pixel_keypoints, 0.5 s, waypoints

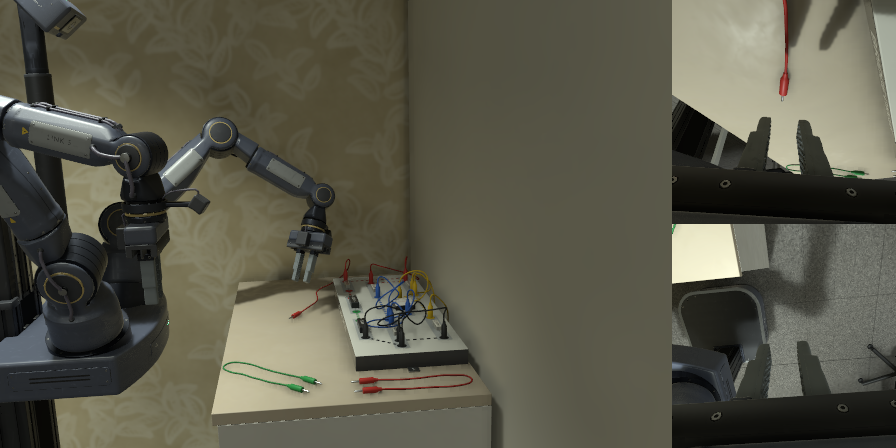R -293 112 1036, 4 98 20, 8 20 -98, 25. L -90 140 1689, -22 95 -24, 86 7 -50, 25. Base. Camera 1371, -3 -98 -20

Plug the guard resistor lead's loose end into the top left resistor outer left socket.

R311493500 L478557516467613496453610497
